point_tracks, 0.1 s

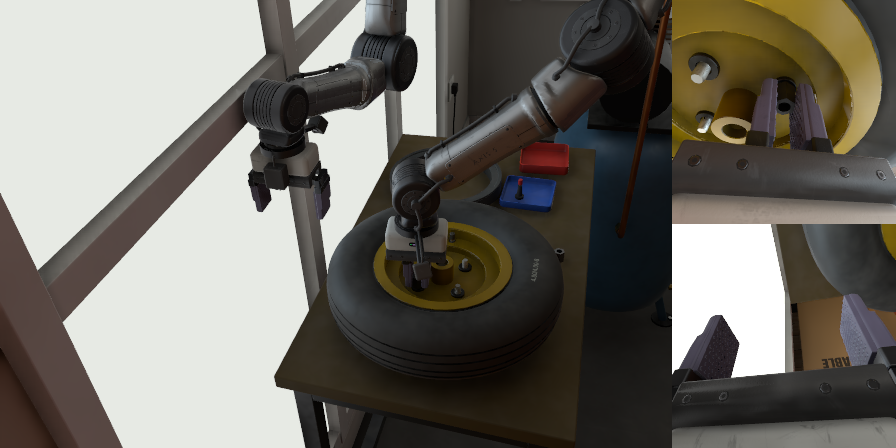R -70 -33 1053, 10 80 59, 94 12 -32, 94. L 137 86 1095, 9 80 59, -98 -4 21, 16. Camera 837, -10 -80 -59
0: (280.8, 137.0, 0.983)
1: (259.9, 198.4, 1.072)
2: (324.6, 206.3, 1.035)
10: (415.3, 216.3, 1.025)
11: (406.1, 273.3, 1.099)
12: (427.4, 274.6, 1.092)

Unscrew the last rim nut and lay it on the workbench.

0: (280.9, 137.0, 0.983)
1: (260.0, 198.5, 1.071)
2: (324.7, 206.4, 1.035)
10: (415.0, 216.5, 1.024)
11: (411.4, 275.8, 1.093)
12: (422.1, 272.3, 1.098)
